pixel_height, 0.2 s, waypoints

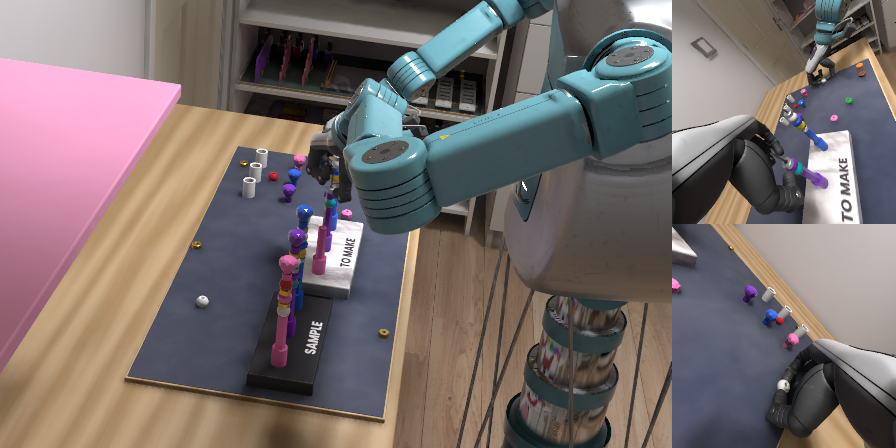R 104 935 1874, -4 100 0, -100 -4 -5, 4, tips 18 32 106, 19 59 107, 7 43 70. L 71 806 1532, -2 100 3, 54 4 -84, 16, tips 17 -25 106, 17 -68 107, 6 -43 74. Base. Camera 939, 5 49 87, 99 -10 0

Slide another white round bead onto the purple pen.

R338170003500500500497t500501499i501496498m500500497 L327192133500500500501t500500500i500501500m500500500 B500500500
